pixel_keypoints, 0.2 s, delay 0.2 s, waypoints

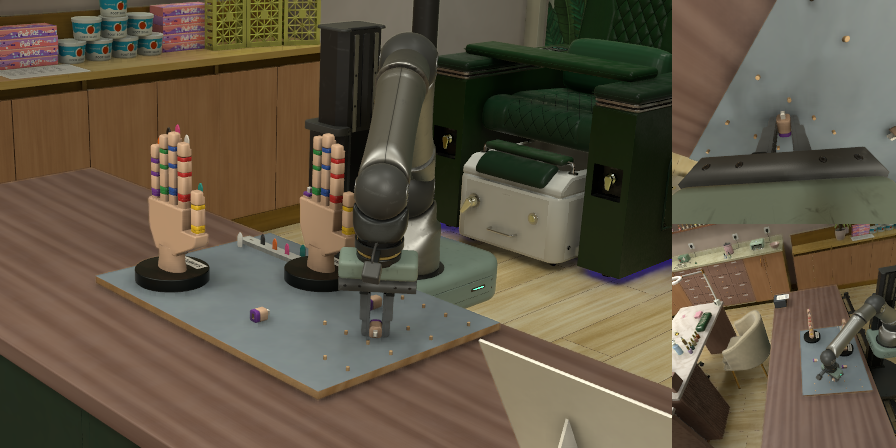R 58 151 1646, -2 88 48, -100 -5 5, 18. Base. Camera 670, 3 -95 -30

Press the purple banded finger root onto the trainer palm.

R532518495537626495524625494 B500500500
